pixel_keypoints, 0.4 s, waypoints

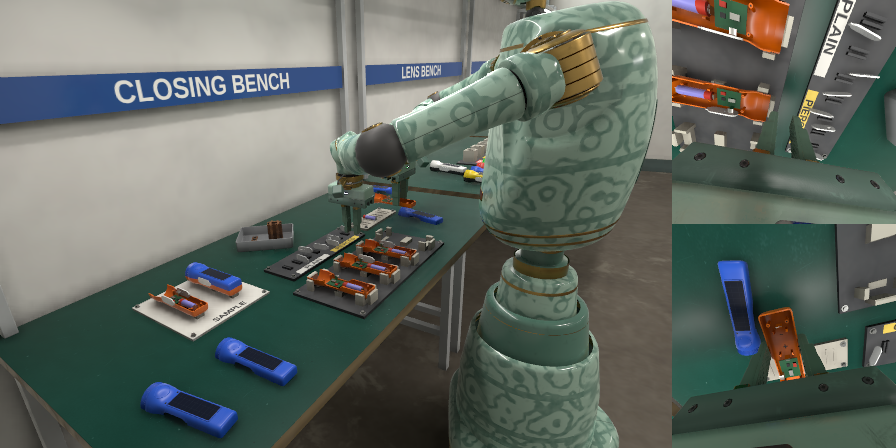R 198 -75 1251, 3 93 37, -60 32 -74, 38. L 43 12 1063, 6 91 40, -82 -18 54, 18. Base. Camera 452, -5 -94 -35

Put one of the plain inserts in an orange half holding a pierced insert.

R571416416573473418565479422 L502439522503499524505507511 B500500500
